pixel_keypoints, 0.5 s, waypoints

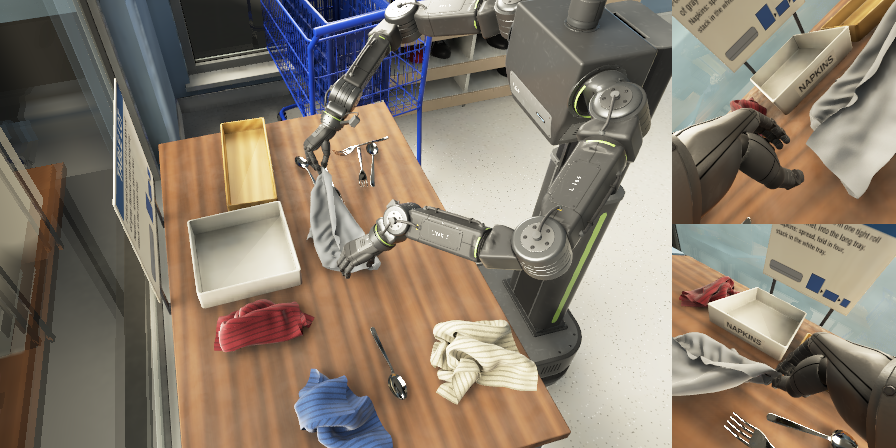R -41 -146 1464, 13 87 47, -95 25 -21, 0, tips 13 34 105, 19 44 106, 3 38 106, -11 38 102, -23 40 92. L 52 97 1313, 3 62 79, 99 -10 5, 38, tips 13 -12 105, 18 -63 106, 4 -64 105, -11 -64 102, -23 -67 92. Base. Camera 1906, -3 -67 -74

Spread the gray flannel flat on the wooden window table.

R477353500t505535478i497478489m501490494r500500500l500500500 L512515539522558536501561536t499496500i500500500m500501500r500501500l500502500 B500500500
